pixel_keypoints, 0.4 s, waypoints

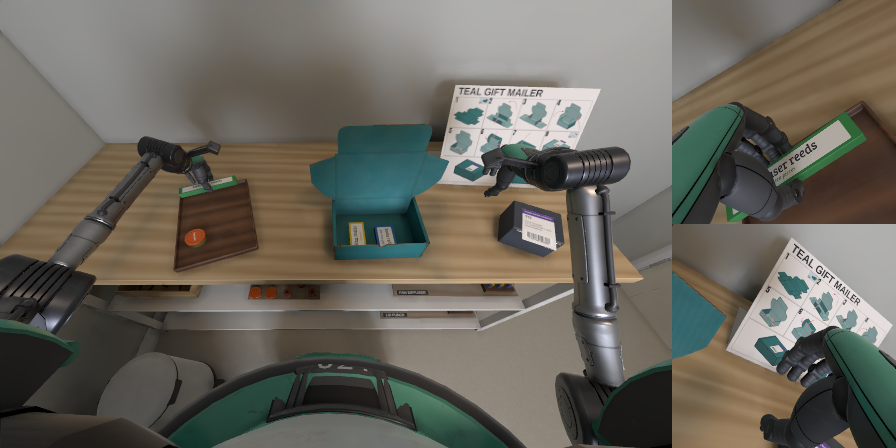R 359 -100 524, 6 37 93, 25 -90 35, 45, tips 15 17 124, 21 77 126, 5 77 125, -13 77 121, -28 79 109. L -405 -126 715, 1 60 80, 33 75 -57, 25, tips 16 -28 124, 21 -68 125, 4 -68 125, -12 -68 121, -27 -65 109. Base. Head 2 50. Camera 560, 0 -60 -80

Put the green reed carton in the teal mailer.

R688382500651451502652420498i500500499r500500500l500500500 L382405394399461413399450404t500490498i500507498m500504499r500501500l500500500 B500500500
